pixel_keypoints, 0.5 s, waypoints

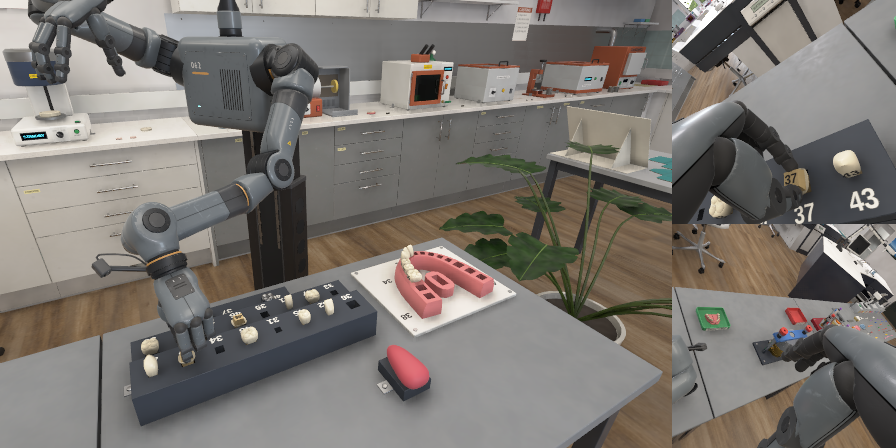R -438 -271 678, -1 90 44, -42 40 -82, 96, tips 17 -13 122, 29 106 123, 6 107 125, -18 107 121. L -256 217 658, 0 90 44, -70 -32 64, 4, tips 16 -29 123, 24 -57 125, 6 -44 73, -13 -40 65. Base. Camera 571, 1 -90 -44

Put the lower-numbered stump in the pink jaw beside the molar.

R234155501 L357536475365624474371631481t502489498i499511496m500500495r500500495 B501500499
